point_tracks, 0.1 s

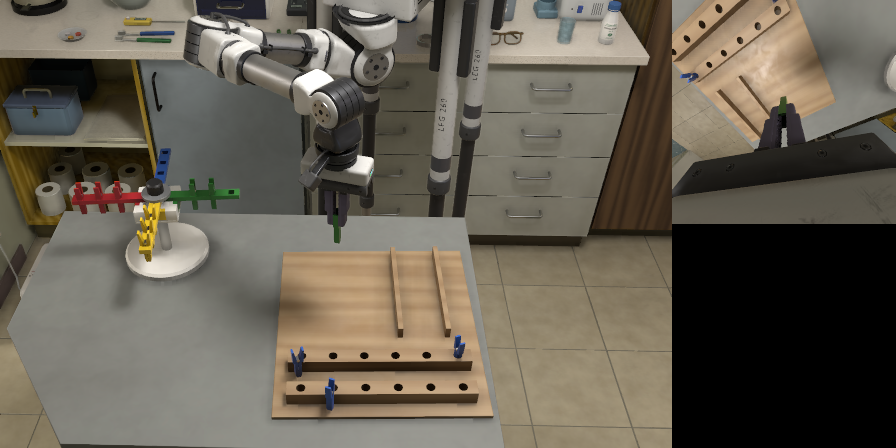R 2 -12 1238, 0 76 65, -96 -19 22, 8. Base. Camera 1030, 0 -76 -64
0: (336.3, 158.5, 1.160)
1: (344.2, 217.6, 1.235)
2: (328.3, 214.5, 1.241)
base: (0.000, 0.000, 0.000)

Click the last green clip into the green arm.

0: (308.4, 142.2, 1.186)
1: (317.5, 200.5, 1.262)
2: (303.4, 198.4, 1.266)
